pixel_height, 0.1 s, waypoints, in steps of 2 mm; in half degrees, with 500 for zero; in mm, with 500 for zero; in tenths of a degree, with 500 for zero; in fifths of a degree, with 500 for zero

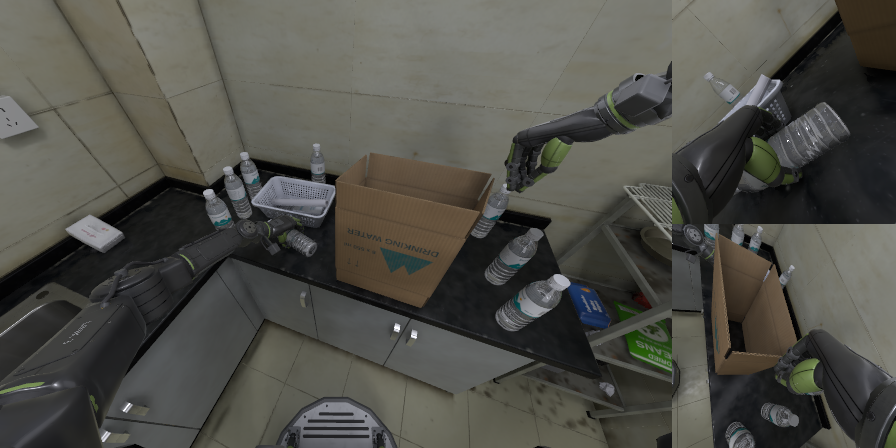R 336 242 343, 4 100 -8, -48 9 87, 0, tips 15 42 124, 22 51 126, 4 49 125, -12 51 121, -28 53 109. L -154 632 557, 21 94 25, -60 33 -73, 53, tips 16 -8 125, 20 -76 125, 4 -76 125, -13 -77 121, -28 -74 109. Base. Head 0 45. Camera 1441, 0 71 70, 100 0 0

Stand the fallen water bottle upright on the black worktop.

R517183599499501501501t501503499i499497499m500499499r500501500l500500500 L291233419501500500485t499476498i500514497m500507498r500502500l500503500 B499500500 E499501
